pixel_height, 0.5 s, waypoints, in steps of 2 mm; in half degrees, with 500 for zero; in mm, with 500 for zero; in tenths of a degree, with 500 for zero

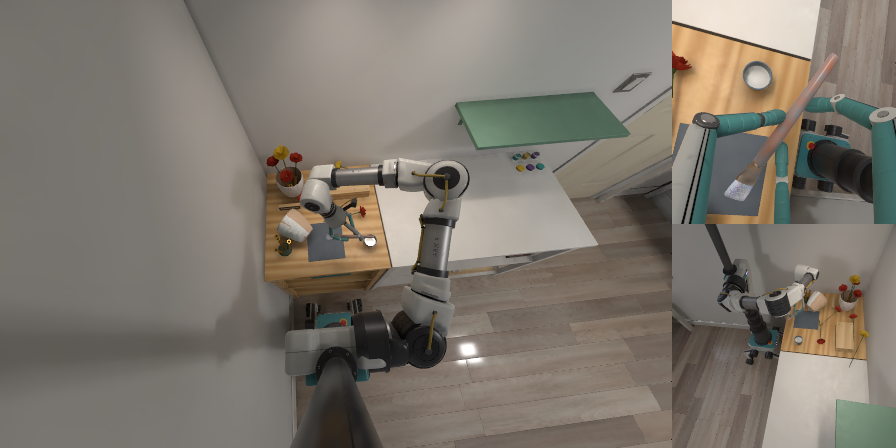R 74 834 336, 48 87 -8, -18 1 -98, 35, tips 0 -4 198, 26 16 199, -34 16 200. Base. Camera 1854, 0 91 42, 100 0 0

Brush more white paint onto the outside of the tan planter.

R355231529499500493502t500518492i499484498m498490499 B500500500
